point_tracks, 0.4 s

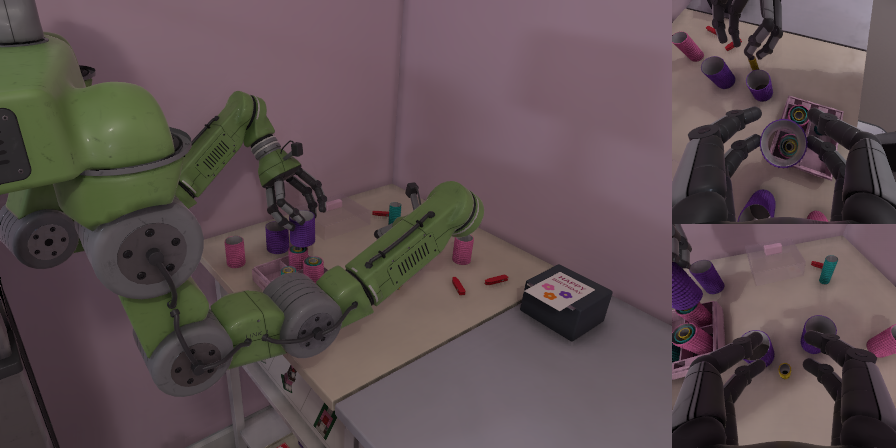R 128 41 1086, -26 26 93, 94 -15 31, 46, tips 18 -31 147, 18 31 147, -18 31 147, -18 -31 146. L -64 -18 1102, 51 86 2, -62 38 -69, 50, tips 18 33 146, 18 -33 146, -18 -34 147, -18 34 146. Base. Camera 654, 1 -88 -47
0: (419.9, 228.5, 0.975)
1: (381.9, 245.3, 1.076)
2: (410.2, 240.2, 1.096)
3: (0.018, -0.031, 0.147)
4: (0.018, 0.031, 0.147)
5: (-0.018, 0.031, 0.147)
6: (-0.018, -0.031, 0.146)
10: (275.9, 165.6, 1.099)
11: (293.8, 220.7, 1.078)
12: (315.5, 208.4, 1.126)
13: (0.018, 0.033, 0.146)
14: (0.018, -0.033, 0.146)
15: (-0.018, -0.034, 0.147)
16: (-0.018, 0.034, 0.146)
base: (0.000, 0.000, 0.000)

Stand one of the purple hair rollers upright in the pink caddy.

0: (419.4, 230.6, 0.977)
1: (381.7, 247.2, 1.079)
2: (410.1, 241.9, 1.099)
3: (0.018, -0.030, 0.147)
4: (0.018, 0.030, 0.147)
5: (-0.018, 0.030, 0.147)
10: (271.5, 168.3, 1.098)
11: (287.9, 223.8, 1.074)
12: (310.7, 211.9, 1.122)
15: (-0.018, -0.027, 0.146)
16: (-0.018, 0.028, 0.145)
